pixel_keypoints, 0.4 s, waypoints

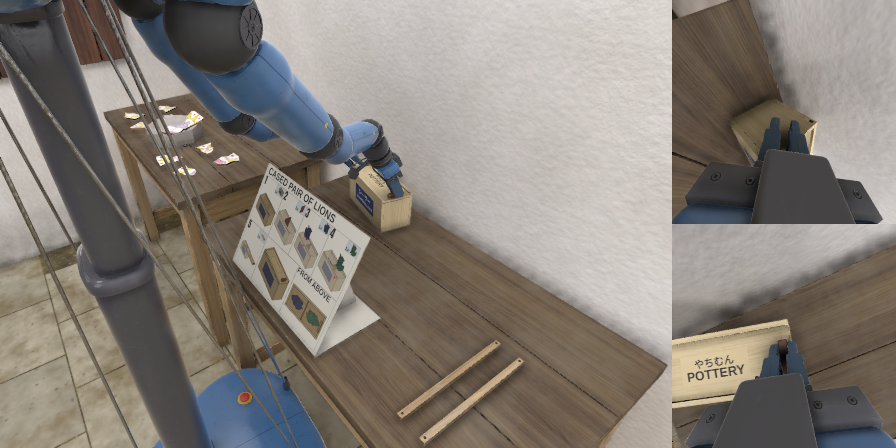R 180 -98 1307, 42 63 65, 39 52 -76, 13. L 75 -199 1500, 72 55 42, 69 -61 -39, 14. Base. Camera 803, -2 -82 -57

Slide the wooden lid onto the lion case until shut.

R545405499555443505564455494 L495378500 B500500500
